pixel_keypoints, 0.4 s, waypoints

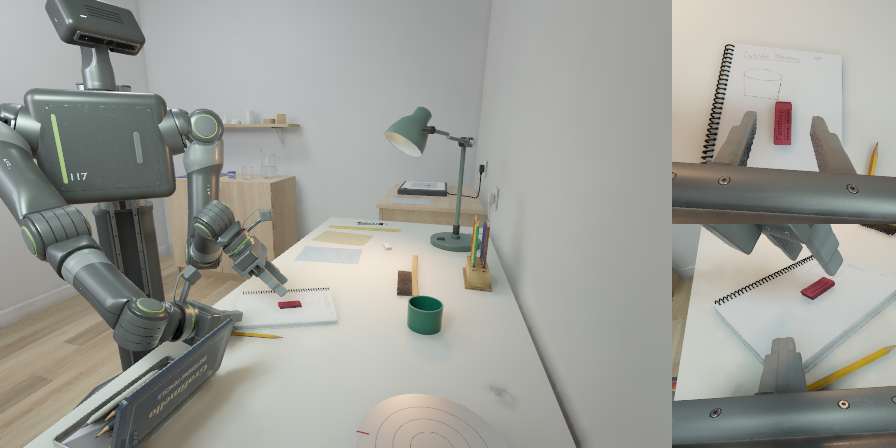R -214 196 745, 48 16 86, 85 14 -50, 0. L -126 140 806, 64 71 28, 14 26 -96, 50. Camera 406, 0 -97 -26

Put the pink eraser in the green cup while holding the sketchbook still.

R352648503396639503403642503 L409538502446602501446582501
